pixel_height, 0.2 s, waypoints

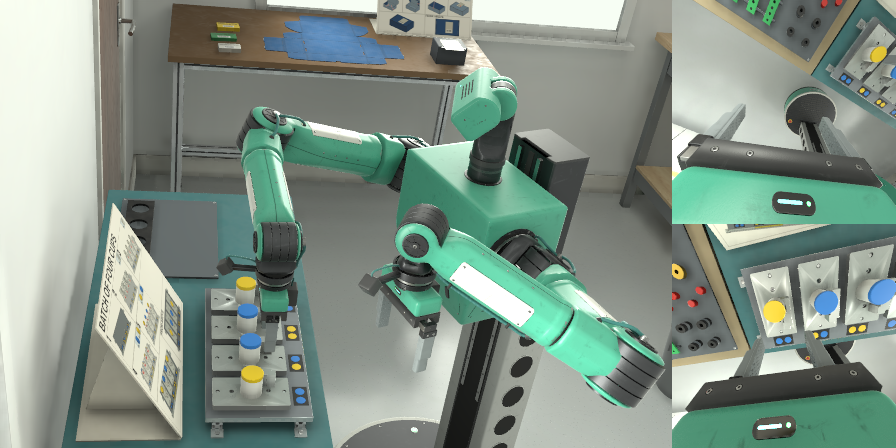R -6 1058 1337, 0 100 0, -13 0 99, 60. L 209 891 1138, 0 100 0, -45 0 89, 110. Camera 1228, 6 51 86, 99 -12 0

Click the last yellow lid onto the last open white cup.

R284315202500500500501 L399341336500500500500
